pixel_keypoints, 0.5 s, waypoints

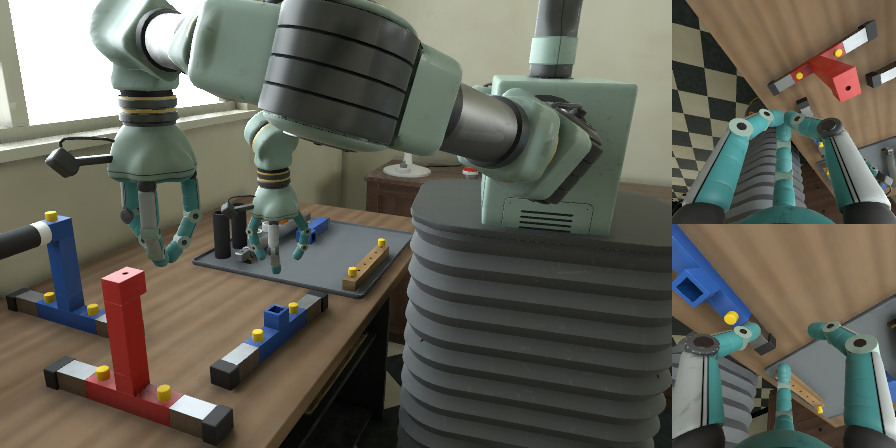R -112 65 971, 1 92 38, -1 -38 92, 62, tips 0 -39 146, 34 20 147, -34 19 147. L -203 32 586, -2 95 32, -92 -14 37, 0, tips 0 8 146, 7 -4 147, -6 -4 147. Base. Camera 1280, 2 -95 -32

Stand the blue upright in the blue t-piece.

R458423698472503709453483686t500500500i500500500m500501500 L317388500t500496498i496502497m505502498 B500500500
